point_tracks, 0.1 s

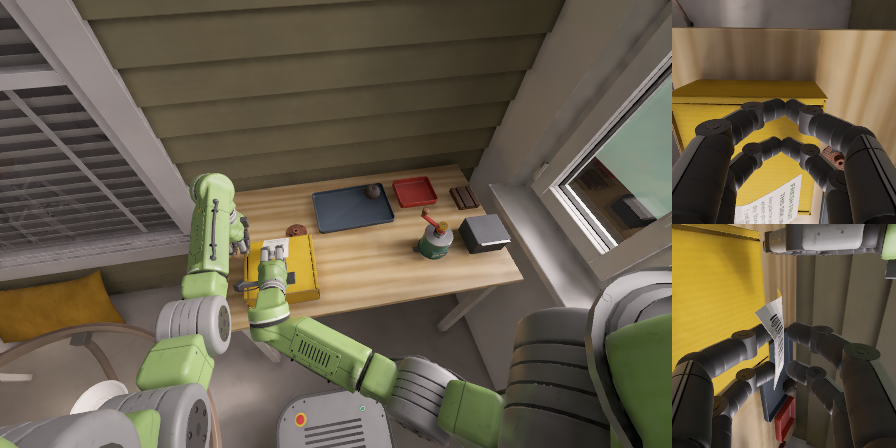R -168 86 807, -14 -42 90, -8 -90 -44, 11, tips 18 -16 146, 18 11 147, -18 9 147, -18 -14 146. L -283 67 872, -1 56 83, -16 -82 56, 0, tips 18 6 146, 18 -6 147, -18 -8 146, -18 4 146. Base. Camera 911, 0 -57 -82
0: (272.1, 280.1, 0.700)
1: (275.1, 258.9, 0.814)
2: (273.2, 249.4, 0.801)
3: (0.018, -0.016, 0.146)
4: (0.018, 0.011, 0.147)
5: (-0.018, 0.009, 0.147)
6: (-0.018, -0.014, 0.146)
10: (228.2, 222.9, 0.773)
11: (240.2, 242.8, 0.878)
12: (240.0, 248.5, 0.867)
13: (0.018, 0.006, 0.146)
14: (0.018, -0.006, 0.147)
15: (-0.018, -0.008, 0.146)
16: (-0.018, 0.004, 0.146)
base: (0.000, 0.000, 0.000)

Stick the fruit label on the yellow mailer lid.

0: (273.3, 283.4, 0.717)
1: (276.4, 263.4, 0.833)
2: (274.2, 252.3, 0.817)
4: (0.018, 0.017, 0.147)
5: (-0.018, 0.017, 0.147)
6: (-0.018, -0.017, 0.147)
13: (0.018, 0.003, 0.145)
14: (0.018, -0.002, 0.145)
15: (-0.018, -0.004, 0.145)
16: (-0.018, 0.000, 0.144)
